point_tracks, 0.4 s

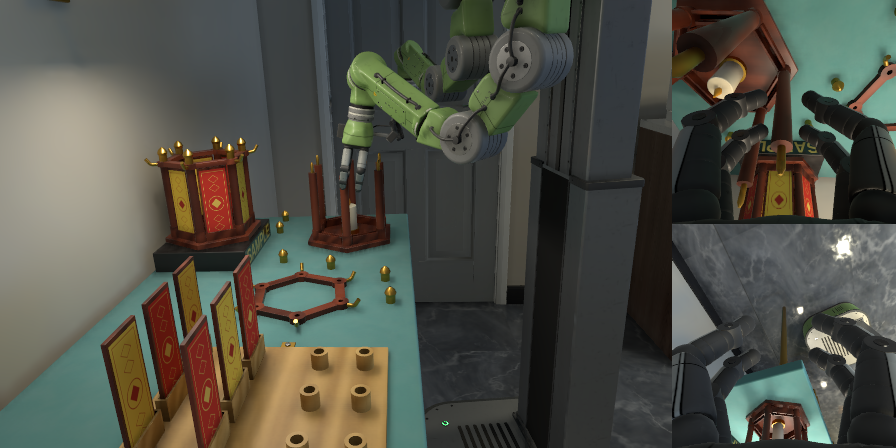R 245 -291 1686, 6 95 31, 91 8 -41, 51, tips 18 -33 147, 18 33 147, -18 32 146, -18 -32 146. L 38 -100 1220, -12 93 34, -11 33 -94, 30, tips 18 23 147, 18 -23 147, -18 -23 146, -18 23 146. Base. Camera 455, -6 -95 -31
0: (408.5, 97.8, 1.648)
1: (398.8, 134.9, 1.700)
2: (419.4, 135.0, 1.671)
3: (0.018, -0.033, 0.147)
4: (0.018, 0.033, 0.147)
5: (-0.018, 0.032, 0.146)
6: (-0.018, -0.032, 0.146)
10: (357.7, 131.5, 1.179)
11: (350.0, 184.1, 1.196)
12: (351.7, 178.8, 1.243)
13: (0.018, 0.023, 0.147)
14: (0.018, -0.023, 0.147)
15: (-0.018, -0.023, 0.146)
16: (-0.018, 0.023, 0.146)
base: (0.000, 0.000, 0.000)

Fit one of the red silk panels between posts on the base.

0: (408.5, 97.8, 1.648)
1: (398.8, 134.9, 1.700)
2: (419.4, 135.1, 1.672)
3: (0.018, -0.034, 0.147)
6: (-0.018, -0.033, 0.146)
10: (355.7, 106.4, 1.157)
11: (348.3, 159.9, 1.178)
12: (349.5, 156.3, 1.217)
13: (0.018, 0.018, 0.147)
14: (0.018, -0.019, 0.147)
15: (-0.018, -0.019, 0.146)
16: (-0.018, 0.019, 0.146)
